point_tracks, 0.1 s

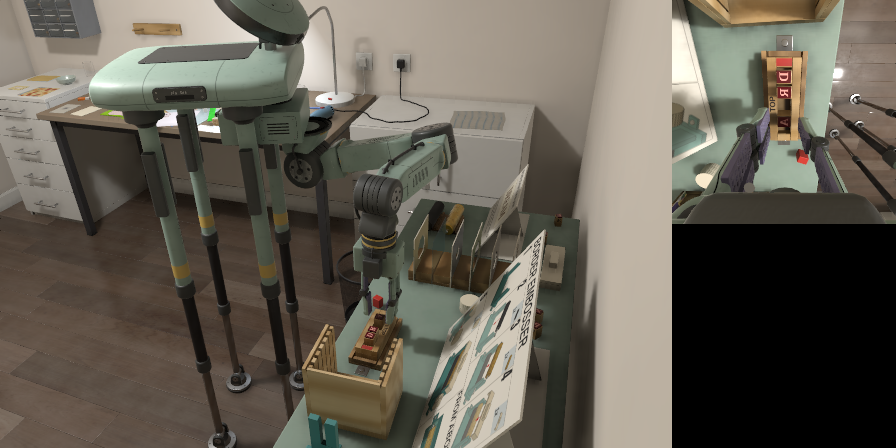R 86 165 1077, 5 88 47, -92 -15 36, 37. Base. Camera 760, -6 -86 -50
0: (378.0, 254.9, 1.020)
1: (392.4, 309.9, 1.067)
2: (365.0, 304.0, 1.088)
base: (0.000, 0.000, 0.000)

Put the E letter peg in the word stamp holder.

0: (382.9, 234.2, 1.015)
1: (400.8, 291.8, 1.054)
2: (371.0, 286.6, 1.079)
